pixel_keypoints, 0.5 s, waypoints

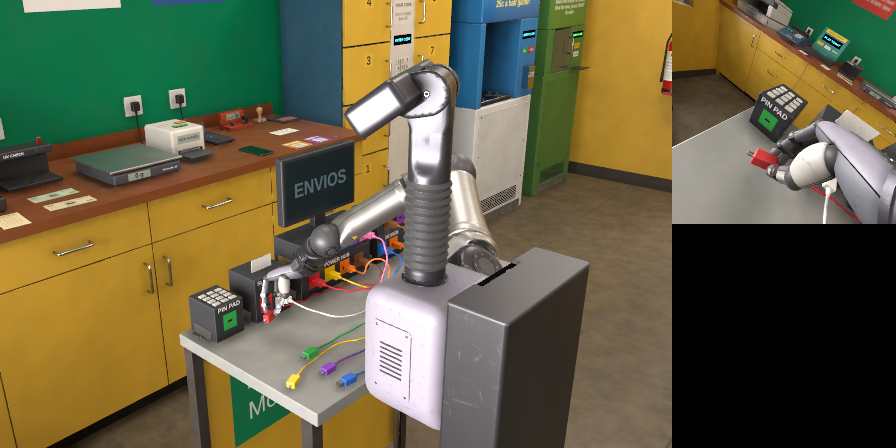R -140 186 1451, -20 98 7, -81 -21 55, 7, tips 11 28 104, 20 48 106, 5 47 105, -9 36 47. Base. Camera 1617, -1 -93 -36

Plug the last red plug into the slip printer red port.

R461541486446621495442615496t503519493i498489496m500493496r500500500 B500500500
